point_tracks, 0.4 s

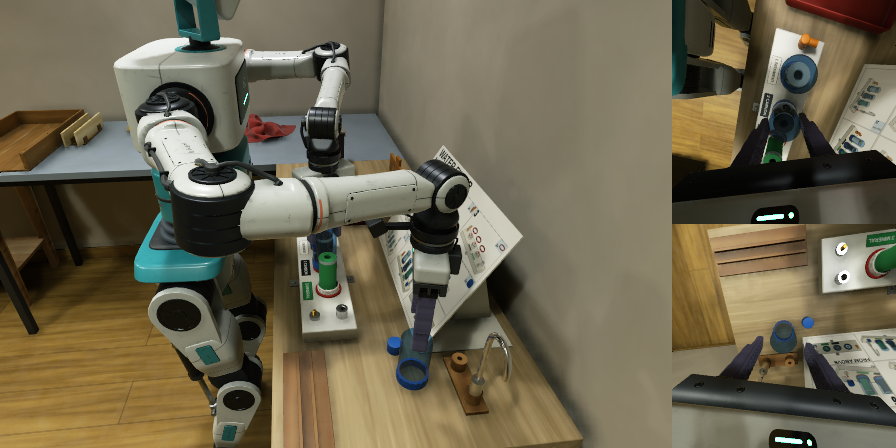R 140 169 715, -1 85 52, 15 -51 84, 76. L -27 22 971, -1 85 52, 87 -25 43, 55. Base. Camera 648, 0 -85 -52
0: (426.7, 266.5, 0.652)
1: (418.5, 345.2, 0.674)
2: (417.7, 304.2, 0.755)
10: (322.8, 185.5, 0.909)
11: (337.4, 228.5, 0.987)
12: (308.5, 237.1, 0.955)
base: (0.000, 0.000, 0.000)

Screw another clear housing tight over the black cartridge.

0: (427.0, 266.9, 0.652)
1: (418.8, 345.6, 0.674)
2: (417.8, 304.5, 0.755)
10: (324.1, 185.8, 0.907)
11: (342.9, 229.6, 0.983)
12: (305.5, 236.5, 0.957)
